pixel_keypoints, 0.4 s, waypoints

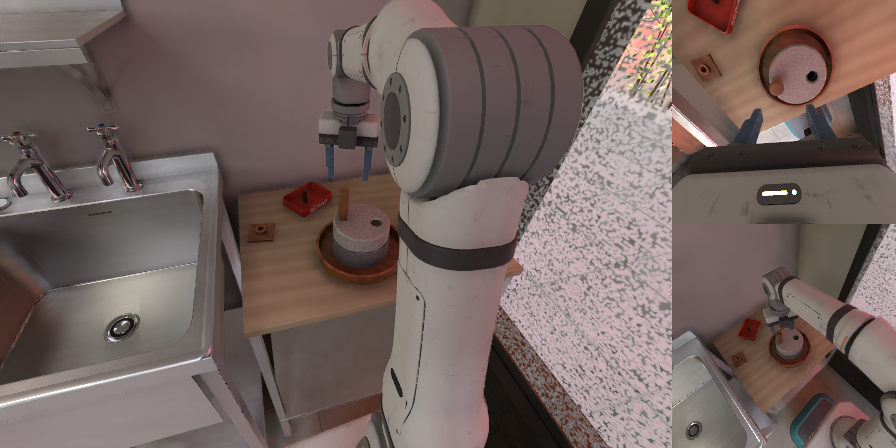R 26 -108 652, 0 75 66, 99 10 -10, 63. Base. Camera 1409, 0 -75 -66

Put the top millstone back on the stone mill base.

done
